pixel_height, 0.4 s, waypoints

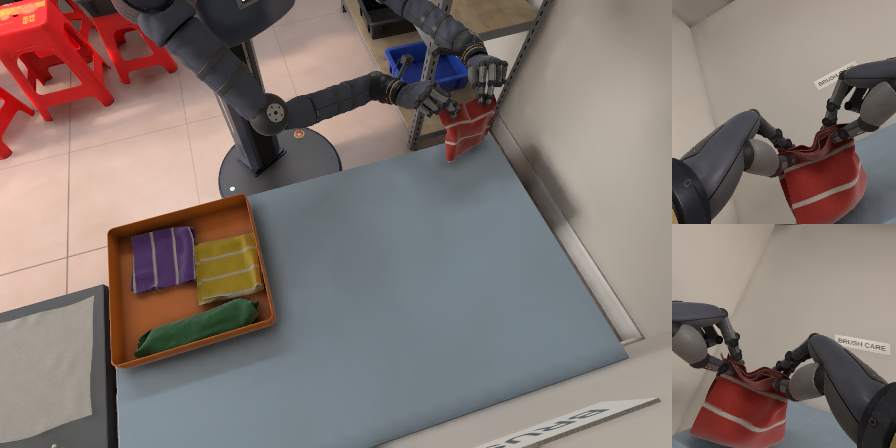R 257 719 659, 79 32 -51, 12 -91 -39, 2, tips 16 34 125, 26 51 126, 7 52 126, -10 43 56, -22 42 51. L 337 719 695, 3 40 -92, -12 91 39, 1, tips 15 -34 125, 24 -49 125, 8 -52 127, -10 -43 56, -22 -41 51. Base. Camera 847, -3 89 45, 100 3 0

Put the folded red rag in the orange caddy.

R419105201529465529498t501522492i496490496m499491495r500500500l500500500 L449086201529466530499t502479493i497508497m498510495r500500500l501501500 B500500500
